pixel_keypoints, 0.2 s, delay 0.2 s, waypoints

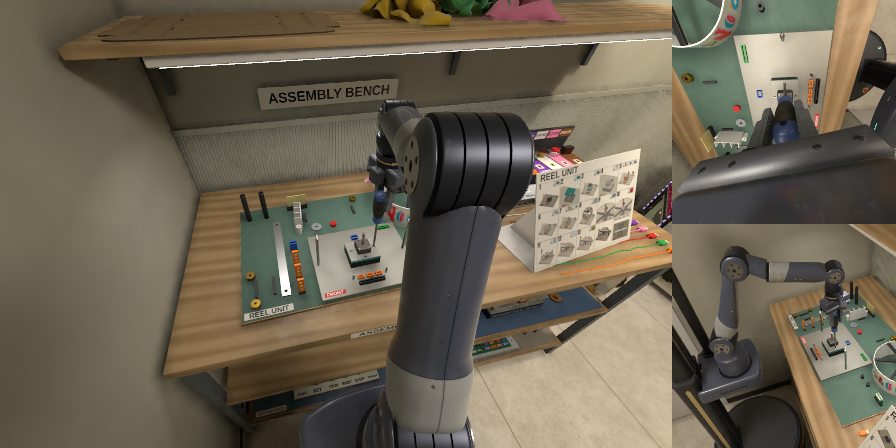R 124 -56 717, -1 72 69, 48 61 -63, 31. Base. Camera 688, 0 -72 -70

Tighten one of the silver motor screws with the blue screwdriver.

R553413494548465493544479498 B501500500
